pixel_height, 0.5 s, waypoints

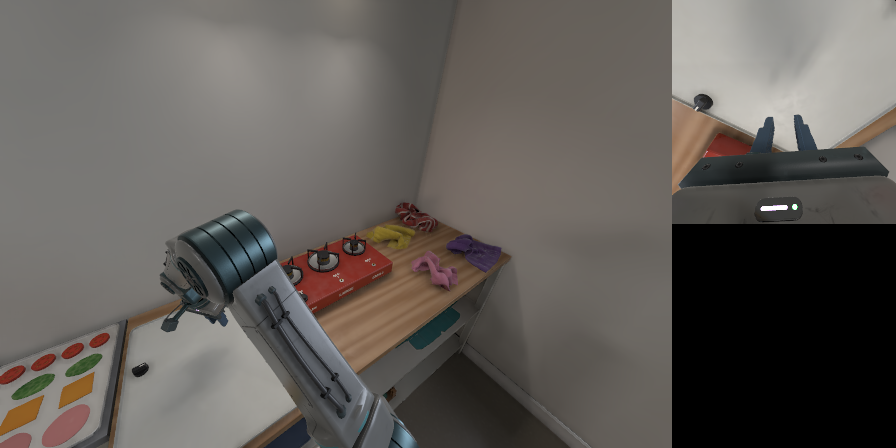R -359 605 438, 5 98 17, -97 1 26, 28. Base. Camera 711, 0 51 86, 100 0 0

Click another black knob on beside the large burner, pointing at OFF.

R153347082486565510500 B500500500
